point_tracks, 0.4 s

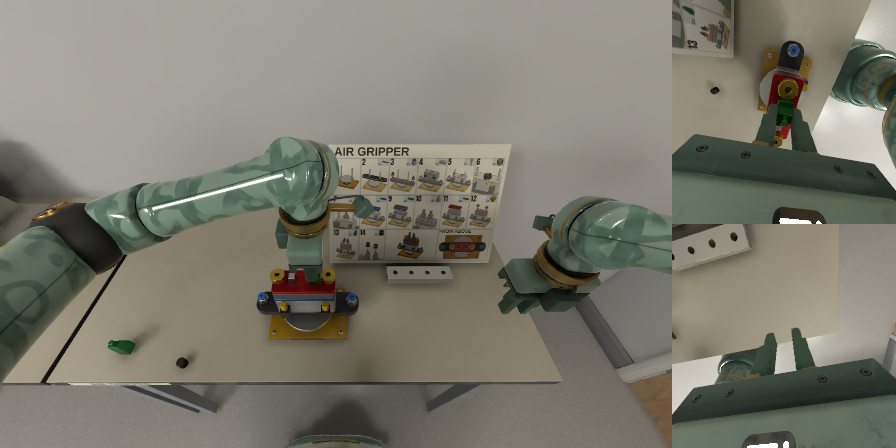R 321 148 474, 0 67 74, 100 -1 0, 23. L -43 79 469, 0 67 74, 0 74 -67, 20. Base. Head 0 48. Camera 593, 0 -67 -74
0: (555.1, 269.3, 0.384)
1: (501.8, 305.3, 0.473)
2: (525.4, 305.1, 0.474)
10: (305.5, 221.9, 0.379)
11: (310.3, 277.1, 0.455)
12: (311.6, 257.9, 0.482)
base: (0.000, 0.000, 0.000)
head: (-0.001, 0.837)

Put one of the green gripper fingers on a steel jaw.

0: (555.1, 269.4, 0.384)
1: (501.8, 305.4, 0.473)
2: (525.4, 305.2, 0.474)
10: (305.5, 223.2, 0.381)
11: (310.0, 282.0, 0.452)
12: (311.9, 255.5, 0.488)
